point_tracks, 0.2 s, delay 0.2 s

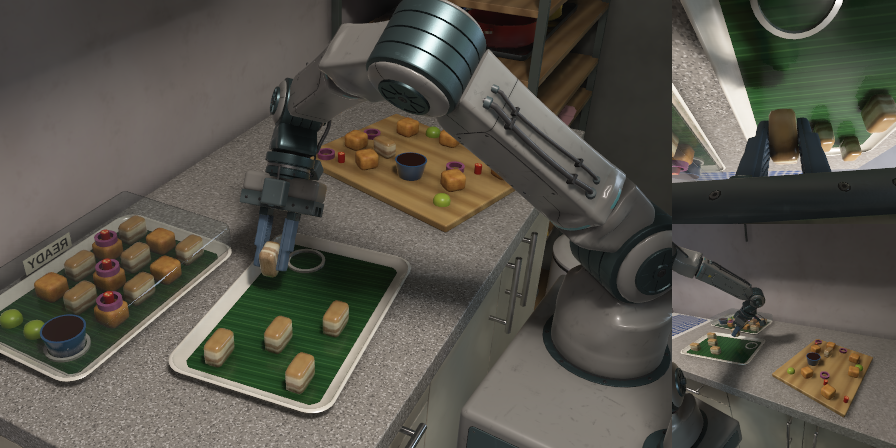R -92 52 1079, -18 98 -1, 94 17 -28, 23. Camera 682, 0 -85 -53
0: (285.9, 176.6, 1.080)
1: (256.4, 256.5, 1.085)
2: (284.5, 262.3, 1.073)

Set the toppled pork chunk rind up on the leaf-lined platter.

0: (274.5, 168.6, 1.035)
1: (254.5, 248.6, 1.075)
2: (281.6, 254.5, 1.063)
